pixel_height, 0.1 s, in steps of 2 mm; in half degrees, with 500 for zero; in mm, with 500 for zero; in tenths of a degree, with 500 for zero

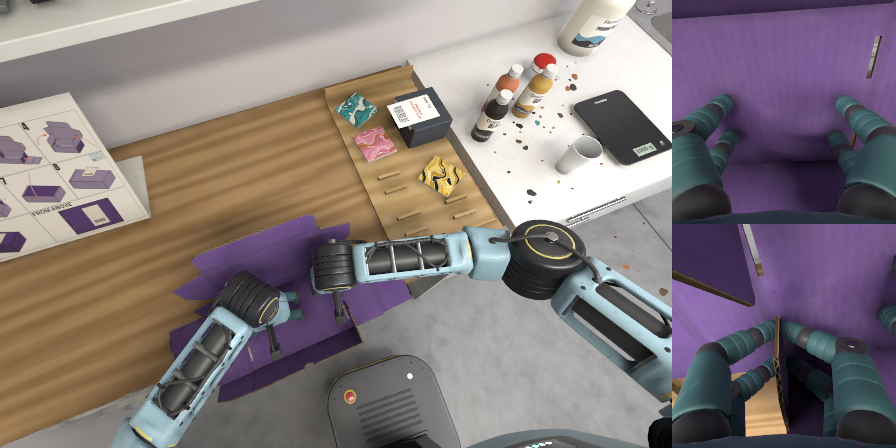R -3 720 167, -2 99 14, -98 0 -18, 0, tips 19 -11 128, 19 4 126, -19 8 128, -19 -7 128. L -125 722 88, 0 100 0, -95 0 -32, 87, tips 19 52 131, 19 -51 131, -19 -52 131, -19 51 131. Base. Camera 1638, 1 92 39, 100 -1 0

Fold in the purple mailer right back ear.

R330279454500500500501t500503500i500500501m500495498r500506498 L274316454500500500501t501501500i500500500m500499500r500500500 B500500500
